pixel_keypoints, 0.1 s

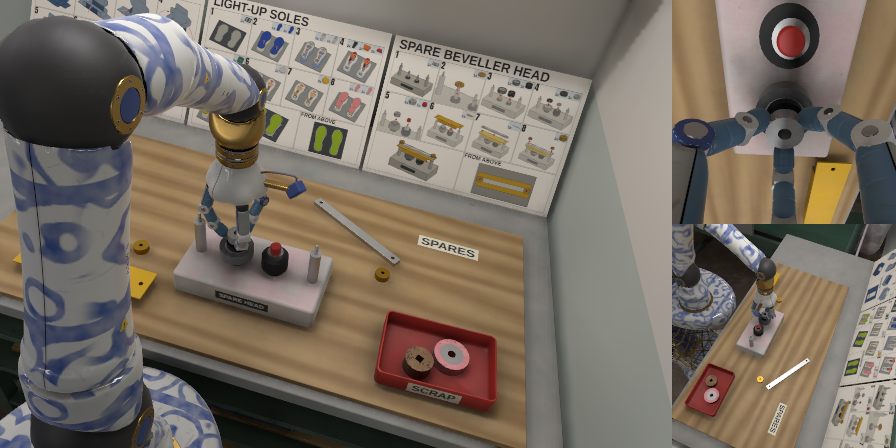R -159 13 849, -13 73 67, -65 45 -61, 27, tips 0 -21 146, 19 11 146, -19 11 146. Base. Camera 721, 13 -73 -67

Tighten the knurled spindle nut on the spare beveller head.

R401423500408505493394517507t500525486i469482478m530483479 B500500500
